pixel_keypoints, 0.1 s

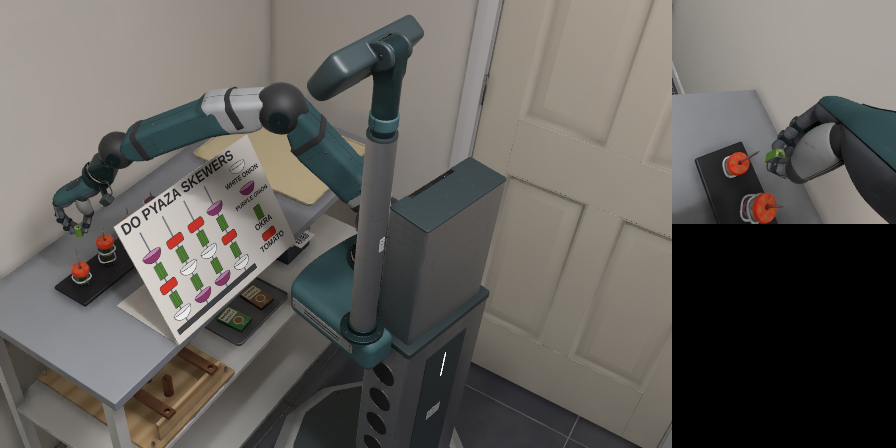R -564 8 1717, -4 75 66, -100 -7 2, 9, tips 15 34 124, 21 59 125, 4 57 125. Base. Camera 1345, 5 -75 -66

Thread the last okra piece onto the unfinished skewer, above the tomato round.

R228451498242515498234514498t501510497i499493498m501496499 B500500500
